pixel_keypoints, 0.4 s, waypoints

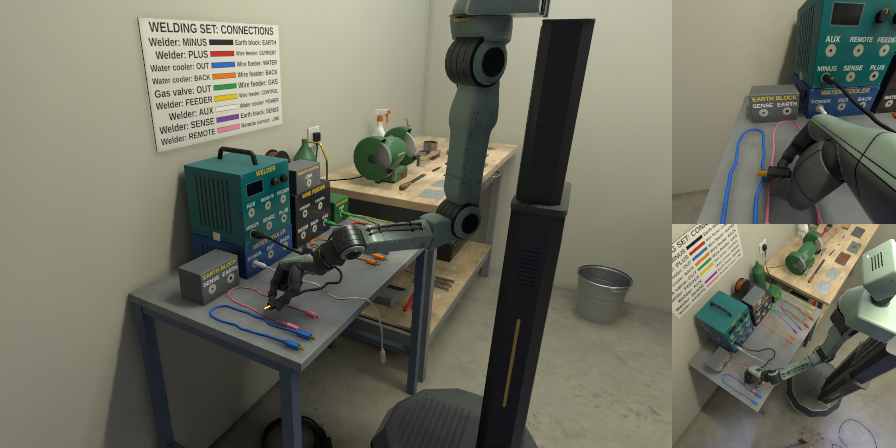R -157 204 1214, -46 89 1, -56 -30 77, 6, tips 21 37 148, 22 72 150, 8 52 80, -13 49 72. Base. Camera 1480, 0 -93 -37

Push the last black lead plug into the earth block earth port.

R461549497442610500438606494t501518494i502481493m500501496r500501497 B500500500
